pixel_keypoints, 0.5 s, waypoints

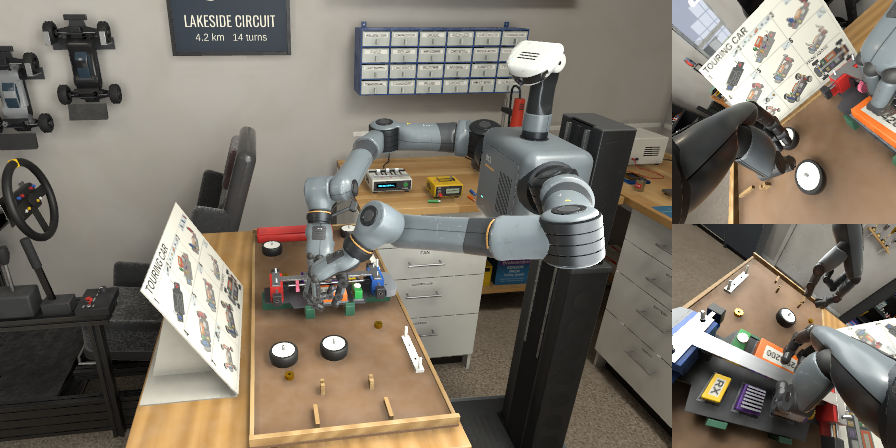R -28 134 1279, 0 88 47, -4 47 -88, 13, tips 17 25 108, 26 67 109, 6 44 74, -13 41 66. L -19 168 1087, -1 91 41, 100 -4 9, 16, tips 17 -31 124, 25 -63 125, 6 -63 124, -13 -40 67. Base. Camera 737, 1 -91 -41

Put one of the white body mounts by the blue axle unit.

R494493501494550500494561500t500499500i499500500m500500500r500500500 L490540500500613500481614500t500500500i500500500m500500500r500500500 B500500500
